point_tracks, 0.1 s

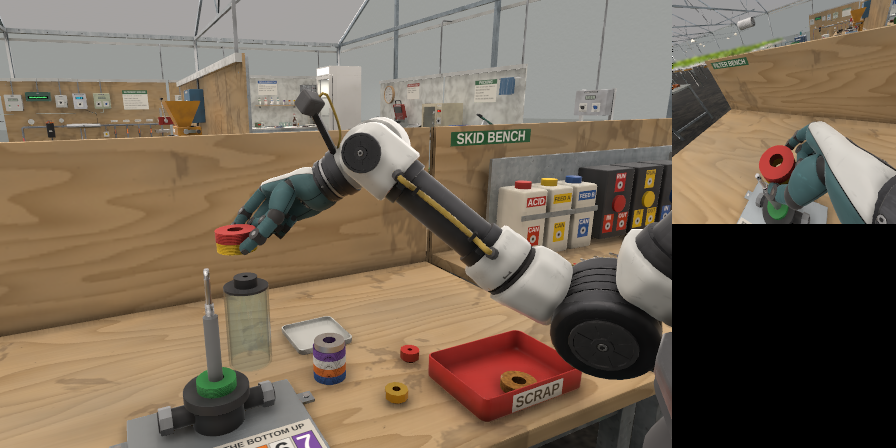R -129 20 624, -63 75 -19, -50 -20 84, 29, tips 15 17 124, 15 78 126, 6 45 63, -10 42 56, -22 42 51. Base. Camera 413, -1 -97 -24
0: (297.0, 173.2, 0.647)
1: (246.1, 242.3, 0.604)
2: (234.3, 233.9, 0.645)
3: (0.015, 0.017, 0.124)
4: (0.015, 0.078, 0.126)
5: (0.006, 0.045, 0.063)
6: (-0.010, 0.042, 0.056)
7: (-0.022, 0.042, 0.051)
base: (0.000, 0.000, 0.000)

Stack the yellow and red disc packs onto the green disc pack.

0: (277.3, 170.4, 0.625)
1: (221.3, 240.6, 0.587)
2: (213.9, 234.6, 0.616)
3: (0.016, 0.034, 0.121)
4: (0.017, 0.060, 0.123)
6: (-0.010, 0.041, 0.057)
7: (-0.021, 0.041, 0.051)
